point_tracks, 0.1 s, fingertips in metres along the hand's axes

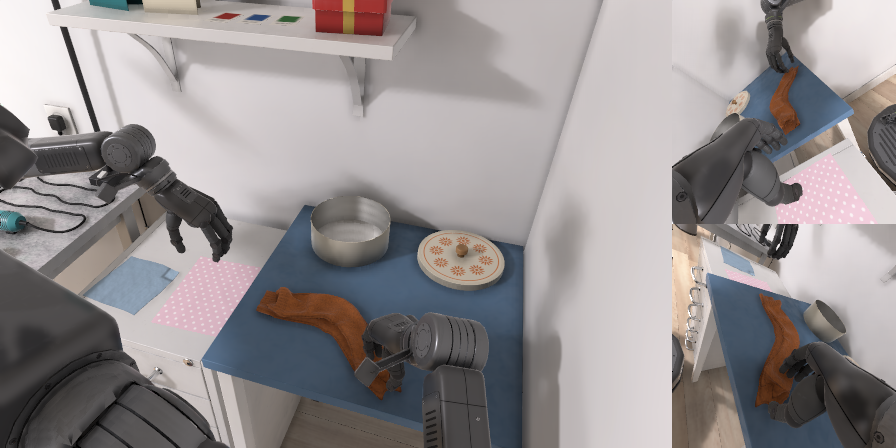R 75 234 765, -4 76 65, -40 -61 69, 45, tips 15 17 124, 21 77 125, 4 77 125, -12 77 121, -27 80 109. L -261 50 897, 0 80 60, -96 -16 21, 61, tips 15 -9 124, 21 -85 125, 4 -84 125, -12 -85 122, -27 -87 109. Base. Camera 681, 0 -80 -60
0: (389.5, 321.0, 0.686)
1: (390.9, 383.9, 0.742)
2: (372.2, 351.0, 0.787)
3 thumb: (0.015, 0.017, 0.124)
4 index: (0.021, 0.077, 0.125)
5 middle: (0.004, 0.077, 0.125)
6 ring: (-0.012, 0.077, 0.121)
7 little: (-0.027, 0.080, 0.109)
10: (186.4, 196.9, 0.826)
11: (179.1, 245.9, 0.906)
12: (217.4, 253.2, 0.889)
13 thumb: (0.015, -0.009, 0.124)
14 index: (0.021, -0.085, 0.125)
15 middle: (0.004, -0.084, 0.125)
16 ring: (-0.012, -0.085, 0.122)
17 little: (-0.027, -0.087, 0.109)
base: (0.000, 0.000, 0.000)

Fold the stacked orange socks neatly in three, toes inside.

0: (388.5, 328.2, 0.695)
1: (390.6, 390.8, 0.750)
2: (371.0, 356.0, 0.797)
3 thumb: (0.015, 0.015, 0.124)
4 index: (0.021, 0.079, 0.125)
5 middle: (0.004, 0.079, 0.125)
6 ring: (-0.012, 0.079, 0.121)
7 little: (-0.027, 0.082, 0.109)
10: (186.4, 196.9, 0.826)
11: (179.1, 245.9, 0.906)
12: (217.5, 253.2, 0.889)
16 ring: (-0.012, -0.086, 0.122)
